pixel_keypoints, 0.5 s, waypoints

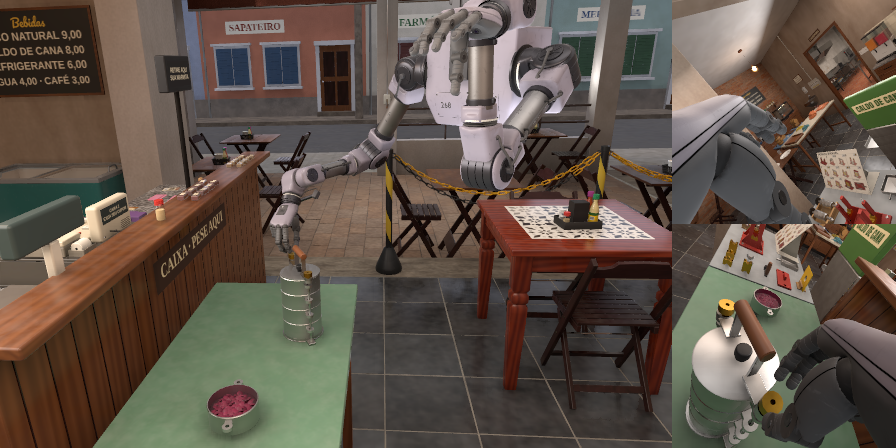R -142 73 1559, 15 96 25, -47 29 -83, 34, tips 15 22 125, 23 72 125, 5 72 125, -11 40 66, -27 37 60. L 170 -255 797, -38 92 -12, 64 35 69, 96, tips 15 12 123, 26 -105 124, 5 -106 125, -16 -106 122, -40 -102 103. Base. Camera 1601, -3 -95 -31

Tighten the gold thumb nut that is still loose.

R449490504459539500453545508t500509498i500496499m500496499r500499499l500500500 L626175500618297500583237500 B500500500
